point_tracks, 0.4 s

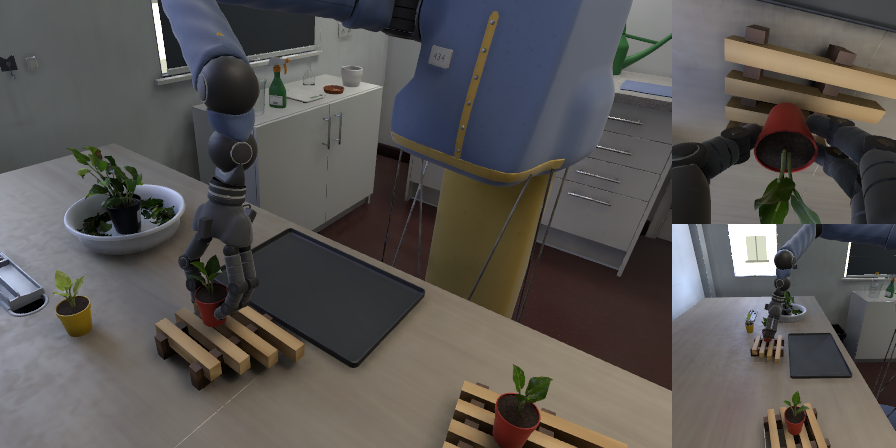R -214 130 783, -19 95 25, 86 28 -41, 43, tips 0 -33 177, 15 32 178, -15 33 178. Camera 626, 4 -86 -51
0: (220.6, 232.8, 0.753)
1: (198.4, 291.7, 0.796)
2: (225.6, 304.4, 0.770)
3: (0.000, -0.033, 0.177)
4: (0.015, 0.032, 0.178)
5: (-0.015, 0.033, 0.178)

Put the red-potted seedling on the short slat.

0: (219.9, 237.9, 0.758)
1: (201.6, 297.5, 0.799)
2: (222.2, 307.2, 0.779)
3: (0.000, -0.028, 0.175)
4: (0.015, 0.028, 0.178)
5: (-0.015, 0.028, 0.177)
